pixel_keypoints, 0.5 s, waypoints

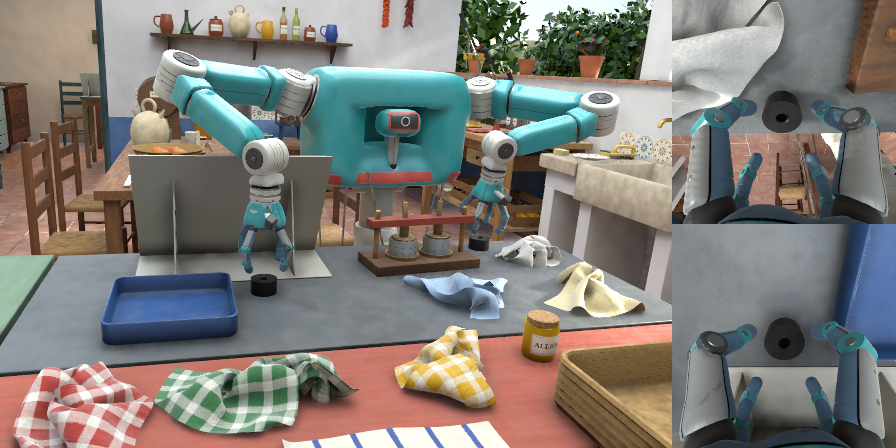R -146 75 1166, -5 96 27, -86 -18 48, 80, tips 0 -46 123, 46 0 123, 0 47 123, -47 0 123. L 384 1 1520, -11 90 41, -52 30 -80, 79, tips 0 47 123, 46 0 123, 0 -46 123, -47 0 124. Base. Camera 452, 4 -96 -26

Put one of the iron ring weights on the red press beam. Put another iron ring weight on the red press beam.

R428499507446592508410576505t500500501i500500501m500500500r500500500 L651461508635533506648514510t500500500i500500500m500500500r500500500 B500500500
